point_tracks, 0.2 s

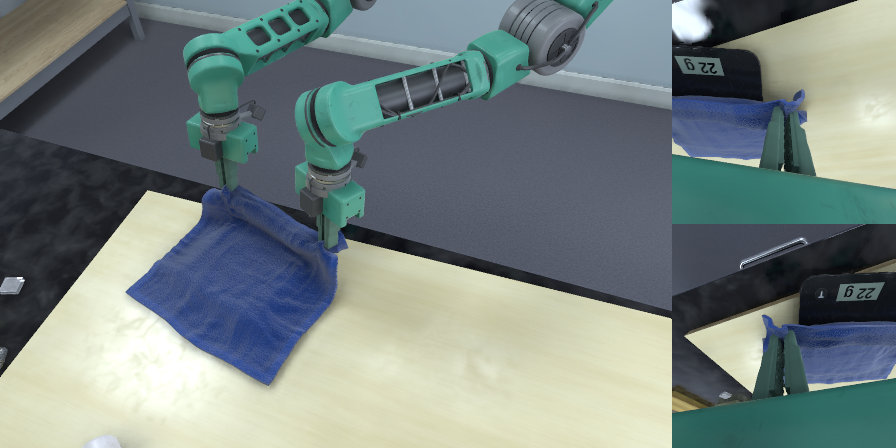R -194 -63 1046, -2 75 66, 90 30 -31, 5. L -13 35 942, -2 75 66, 65 52 -56, 4. Base. Camera 993, -7 -66 -74
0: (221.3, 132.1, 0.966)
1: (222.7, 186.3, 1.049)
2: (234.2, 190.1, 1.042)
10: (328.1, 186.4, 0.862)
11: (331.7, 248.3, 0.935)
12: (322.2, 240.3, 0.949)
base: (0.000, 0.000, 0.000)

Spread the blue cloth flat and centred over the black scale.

0: (236.8, 137.0, 1.004)
1: (240.9, 185.8, 1.095)
2: (252.7, 189.6, 1.086)
10: (341.0, 189.5, 0.901)
11: (346.7, 244.4, 0.982)
12: (339.1, 238.1, 0.993)
